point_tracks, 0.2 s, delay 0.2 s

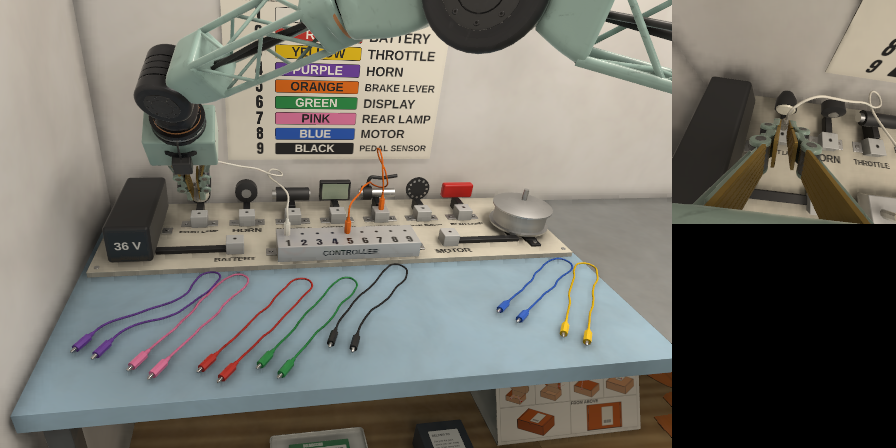R -299 -75 1031, -14 40 90, 98 -3 17, 12. Base. Camera 1414, 6 -87 -49
0: (187.3, 158.6, 0.923)
1: (187.1, 188.1, 1.029)
2: (202.4, 187.8, 1.034)
base: (0.000, 0.000, 0.000)

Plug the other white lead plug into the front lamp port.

0: (188.6, 167.9, 0.930)
1: (190.9, 195.7, 1.037)
2: (200.5, 195.5, 1.041)
